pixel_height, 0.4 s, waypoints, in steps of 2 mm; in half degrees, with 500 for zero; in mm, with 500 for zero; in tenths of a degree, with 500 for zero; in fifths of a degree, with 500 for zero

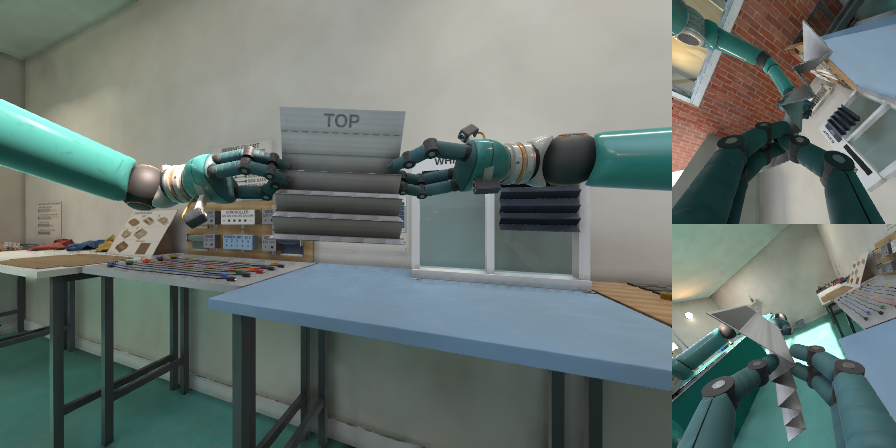R 97 -81 392, -99 4 13, 13 46 88, 11, tips 0 -14 146, 12 14 147, -12 14 147. L -82 -73 383, 99 -6 -15, 16 52 84, 0, tips 0 2 143, 12 -2 145, -12 -3 145. Base. Head 0 0. Camera 984, 0 0 100, 100 0 0

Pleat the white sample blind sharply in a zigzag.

R399171532506499501489t500509500i500493500m500493500 L280174529t500481489i500515492m500516491 B500500500
